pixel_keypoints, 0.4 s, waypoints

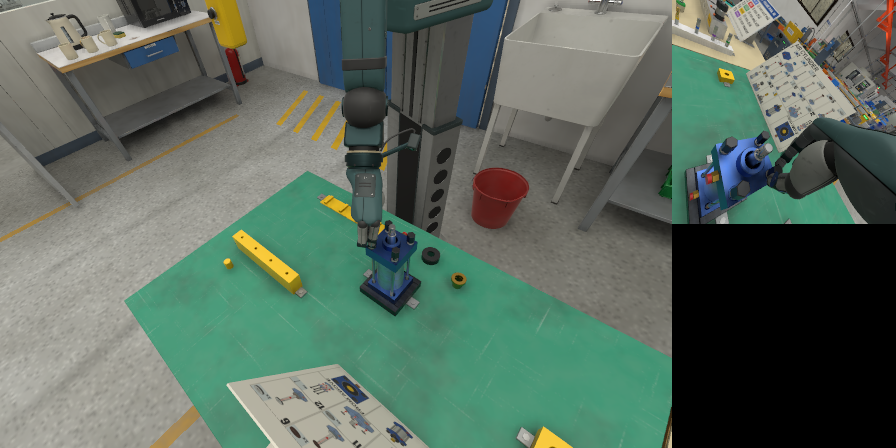R 67 28 601, 10 68 72, -16 73 -67, 4, tips 16 33 125, 16 58 126, 7 45 75. Base. Camera 645, -11 -68 -72

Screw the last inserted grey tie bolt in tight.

R532449500535512504534530497t492497500i507503500m500500499 B500500500
